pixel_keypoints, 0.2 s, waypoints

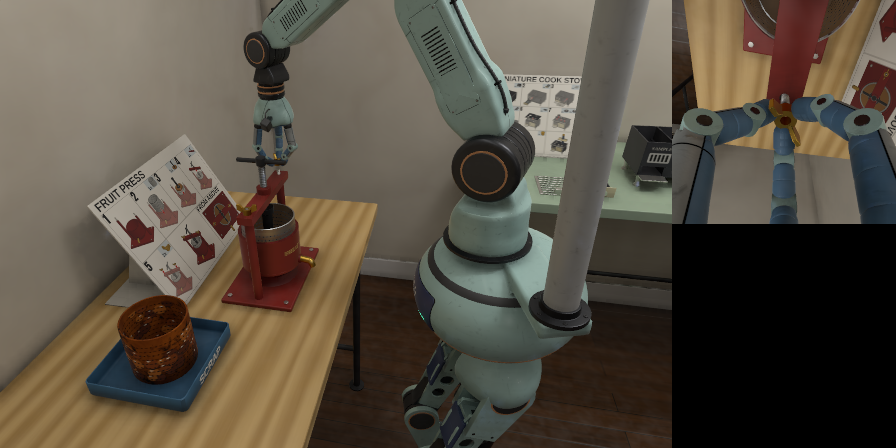R -138 -154 1112, 2 86 52, -84 -26 47, 13, tips 0 -14 145, 14 7 146, -12 7 145. Base. Camera 1506, -2 -86 -51

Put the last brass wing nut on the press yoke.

R437334504445409507439406501t500505498i490495495m508496496 B500500500
